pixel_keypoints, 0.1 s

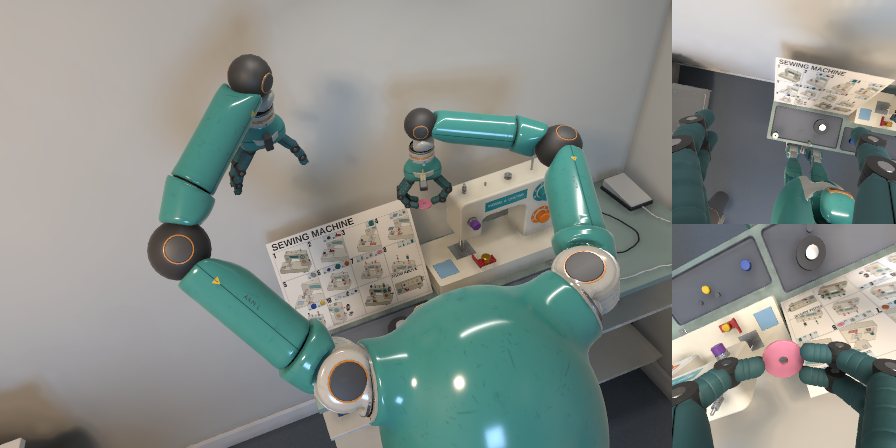R 225 -51 1217, 16 73 67, -99 9 14, 29, tips 0 -25 130, 12 21 131, -12 20 131. L -135 -106 972, 2 57 82, 89 -38 24, 126, tips 0 75 145, 12 -74 147, -12 -74 147. Base. Camera 1136, -17 -74 -65

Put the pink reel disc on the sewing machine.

R604392512611448514598451509t500504499i500497499m500497499 L424357500
